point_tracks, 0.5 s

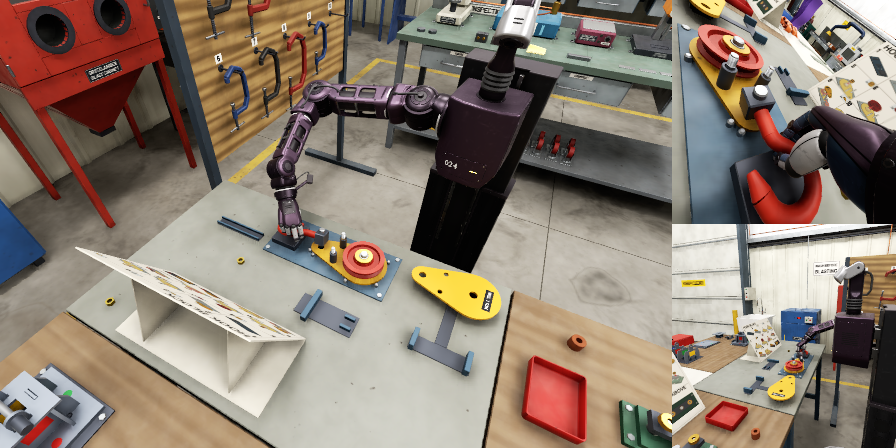R -111 35 1022, 7 74 67, 21 64 -74, 0, tips 13 33 102, 19 45 103, 5 45 102, -8 37 47, -18 35 42. Base. Camera 787, 2 -71 -71
0: (291.3, 203.1, 0.942)
1: (297.0, 232.6, 1.029)
2: (297.8, 237.1, 1.015)
3: (0.013, 0.033, 0.102)
4: (0.019, 0.045, 0.103)
5: (0.005, 0.045, 0.102)
6: (-0.008, 0.037, 0.047)
7: (-0.018, 0.035, 0.042)
base: (0.000, 0.000, 0.000)

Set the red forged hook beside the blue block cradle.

0: (291.4, 202.6, 0.940)
1: (296.4, 228.4, 1.040)
2: (298.7, 240.8, 1.000)
3: (0.014, 0.016, 0.105)
4: (0.019, 0.063, 0.105)
5: (0.005, 0.062, 0.105)
6: (-0.009, 0.033, 0.054)
7: (-0.017, 0.032, 0.048)
